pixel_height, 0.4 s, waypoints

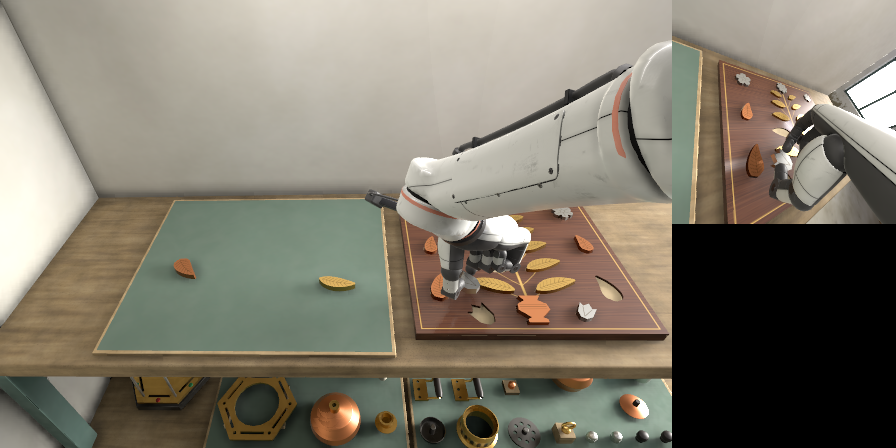R 205 551 488, 8 99 -7, 69 0 73, 12, tips 25 42 156, 26 88 157, 9 63 90, -14 60 80, -31 59 73. Base. Camera 605, -2 65 76, 100 4 0

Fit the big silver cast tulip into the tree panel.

R484302042499523500488t502517493i502485493m500500501r500500500l501500500 B500500500
